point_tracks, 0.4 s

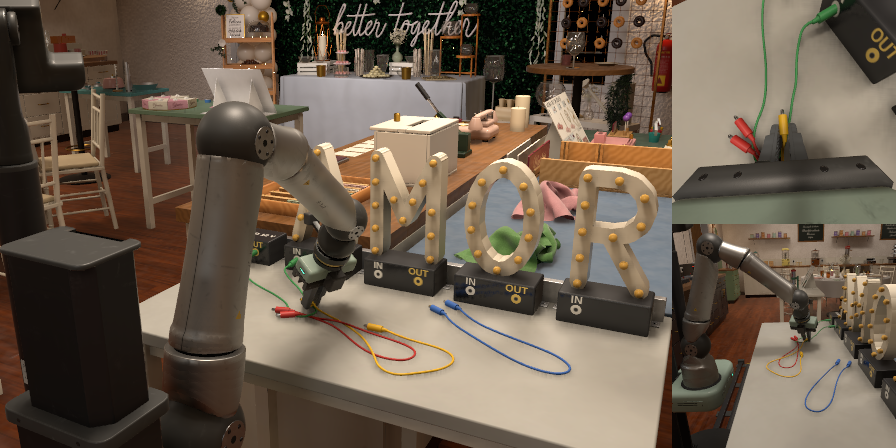R -49 151 1329, -30 72 63, 79 -19 59, 12. Base. Camera 1353, -1 -96 -30
0: (327.8, 257.9, 1.253)
1: (303.5, 301.5, 1.319)
2: (316.6, 297.3, 1.338)
base: (0.000, 0.000, 0.000)

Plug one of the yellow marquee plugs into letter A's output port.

0: (326.7, 252.0, 1.249)
1: (305.8, 294.8, 1.321)
2: (314.2, 292.4, 1.332)
